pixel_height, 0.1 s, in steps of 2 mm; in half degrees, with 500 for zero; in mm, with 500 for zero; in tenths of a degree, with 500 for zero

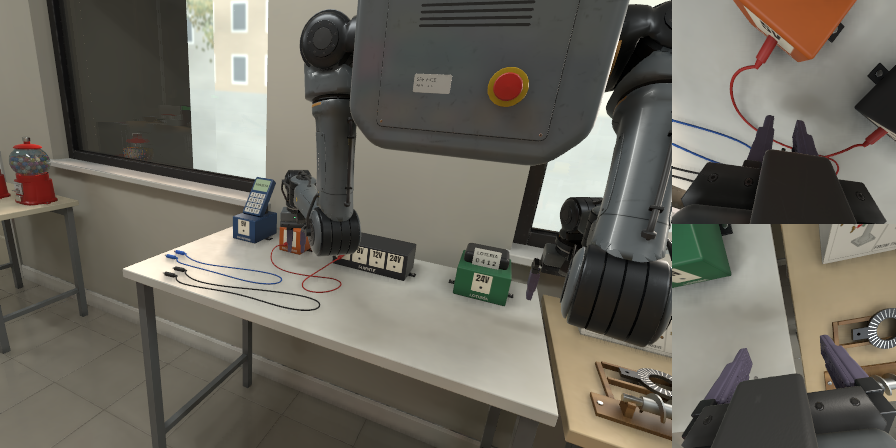R 516 369 730, 8 98 19, 91 0 -41, 94. L -92 421 1066, 0 100 8, 100 0 2, 28. Base. Camera 1284, 2 30 95, 100 -7 0

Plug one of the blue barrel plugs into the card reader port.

R555298457 L280245430500482501500 B500500500
